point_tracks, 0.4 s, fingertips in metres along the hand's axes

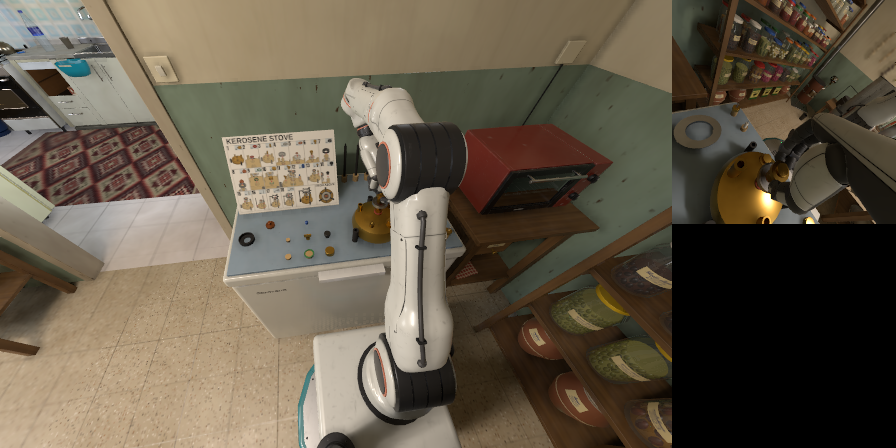R 154 -107 757, 0 64 76, 54 64 -54, 30, tips 23 40 176, 34 92 178, 9 90 178, -15 61 80, -31 60 72. Base. Head -8 50. Camera 708, 0 -64 -77
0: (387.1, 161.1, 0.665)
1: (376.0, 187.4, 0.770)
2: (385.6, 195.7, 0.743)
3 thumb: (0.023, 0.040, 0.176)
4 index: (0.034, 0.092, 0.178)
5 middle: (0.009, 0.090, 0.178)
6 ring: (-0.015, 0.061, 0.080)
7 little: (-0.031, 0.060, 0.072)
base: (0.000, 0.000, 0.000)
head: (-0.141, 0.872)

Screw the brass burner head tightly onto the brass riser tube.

0: (387.6, 160.1, 0.666)
1: (374.1, 187.3, 0.769)
2: (388.4, 194.0, 0.747)
3 thumb: (0.023, 0.037, 0.176)
4 index: (0.034, 0.095, 0.178)
5 middle: (0.009, 0.093, 0.177)
6 ring: (-0.015, 0.061, 0.079)
7 little: (-0.030, 0.059, 0.072)
